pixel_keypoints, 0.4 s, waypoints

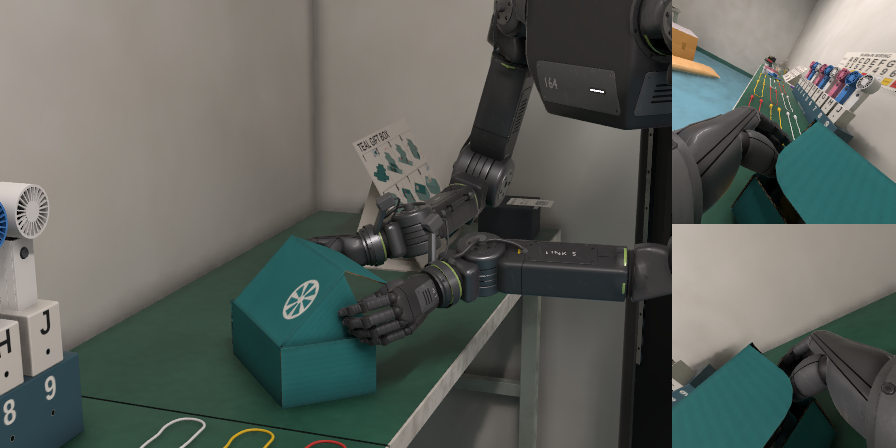R -60 72 1602, -60 49 -64, -77 -14 62, 7, tips 12 28 105, 18 48 105, 4 47 107, -10 44 102, -23 54 92. L 18 116 1416, -94 28 19, 12 -23 96, 7, tips 12 -30 104, 18 -50 106, 4 -48 105, -11 -46 101, -23 -53 91. Base. Camera 1369, -1 -97 -24

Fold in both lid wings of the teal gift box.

R520493511484555508461546516t500492499i500512499m500512499r500514501l500509500 L623578495537608502535625488t501510501i500490499m500489500r500487501l500491500 B500500500
